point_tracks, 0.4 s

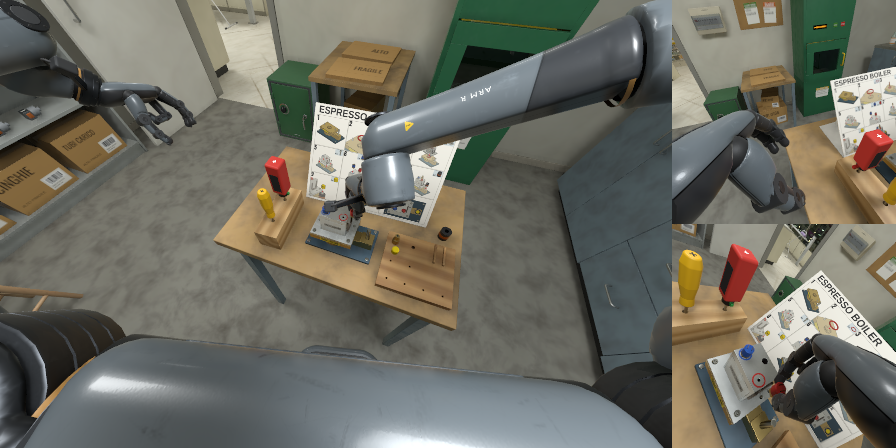R 47 -34 553, 1 56 83, -16 -81 56, 3, tips 16 33 123, 25 59 124, 6 45 64, -13 42 57. L -383 -230 542, 48 60 64, -30 79 -53, 61, tips 17 -8 124, 27 -85 125, 6 -86 124, -13 -40 67. Base. Head 5 56. Camera 1434, 0 -56 -83
0: (357.6, 172.7, 0.454)
1: (355.2, 212.8, 0.547)
2: (353.3, 205.5, 0.559)
3: (0.016, 0.033, 0.123)
4: (0.025, 0.059, 0.124)
5: (0.006, 0.045, 0.064)
6: (-0.013, 0.042, 0.057)
10: (122.7, 77.4, 0.465)
11: (164.8, 137.8, 0.520)
12: (187.2, 118.8, 0.563)
13: (0.017, -0.008, 0.124)
14: (0.027, -0.085, 0.125)
15: (0.006, -0.086, 0.124)
16: (-0.013, -0.040, 0.067)
base: (0.000, 0.000, 0.000)
head: (0.093, 0.977)

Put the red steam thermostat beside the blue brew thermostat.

0: (345.9, 171.6, 0.468)
1: (345.6, 210.2, 0.562)
2: (342.9, 204.4, 0.572)
3: (0.020, 0.050, 0.118)
4: (0.024, 0.043, 0.118)
6: (-0.013, 0.041, 0.057)
10: (122.8, 77.5, 0.465)
11: (164.8, 137.9, 0.520)
12: (187.3, 118.8, 0.563)
13: (0.017, -0.008, 0.123)
16: (-0.013, -0.041, 0.066)
